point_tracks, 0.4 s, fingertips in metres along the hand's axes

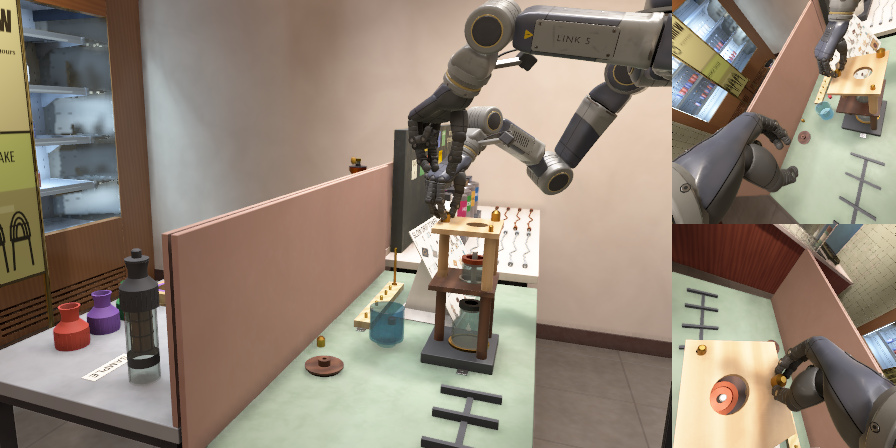R 252 -26 1205, -1 98 21, -86 10 -50, 16, tips 15 30 124, 24 60 126, 6 61 125, -10 40 64, -21 40 57. L 175 -98 881, -1 98 21, 49 19 -85, 34, tips 15 -22 124, 24 -71 125, 6 -72 125, -10 -40 66, -21 -39 59. Base. Camera 559, 1 -98 -21
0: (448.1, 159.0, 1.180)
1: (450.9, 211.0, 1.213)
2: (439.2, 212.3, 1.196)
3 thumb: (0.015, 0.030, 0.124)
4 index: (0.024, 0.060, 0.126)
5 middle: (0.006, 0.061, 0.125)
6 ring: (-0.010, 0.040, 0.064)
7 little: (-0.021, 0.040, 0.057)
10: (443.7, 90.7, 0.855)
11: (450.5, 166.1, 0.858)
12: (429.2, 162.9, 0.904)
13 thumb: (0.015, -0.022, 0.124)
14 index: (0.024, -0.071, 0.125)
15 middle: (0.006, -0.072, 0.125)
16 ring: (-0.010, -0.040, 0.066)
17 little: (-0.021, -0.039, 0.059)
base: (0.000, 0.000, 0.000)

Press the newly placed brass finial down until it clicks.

0: (448.6, 157.5, 1.179)
1: (451.0, 209.5, 1.212)
2: (440.0, 210.7, 1.196)
3 thumb: (0.015, 0.031, 0.124)
4 index: (0.024, 0.059, 0.125)
5 middle: (0.006, 0.060, 0.125)
6 ring: (-0.010, 0.041, 0.064)
10: (438.8, 94.6, 0.869)
11: (445.2, 169.4, 0.867)
12: (421.9, 165.0, 0.923)
13 thumb: (0.015, -0.017, 0.124)
14 index: (0.024, -0.076, 0.125)
15 middle: (0.006, -0.077, 0.125)
17 little: (-0.022, -0.039, 0.059)
